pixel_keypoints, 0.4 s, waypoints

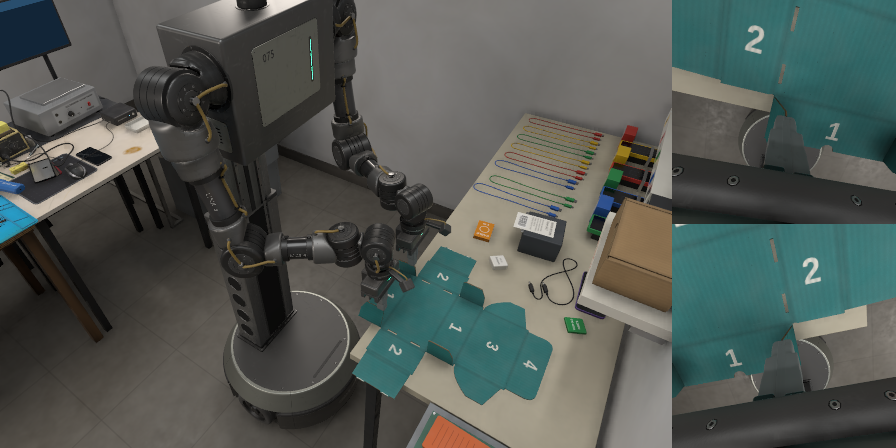R 118 206 1126, 10 77 63, -56 57 -60, 0. L 215 102 1240, 9 77 63, -55 57 -61, 0. Base. Camera 997, -2 -74 -68

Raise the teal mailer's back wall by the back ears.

R586594423589640428584653423 L636525442625579446629568451
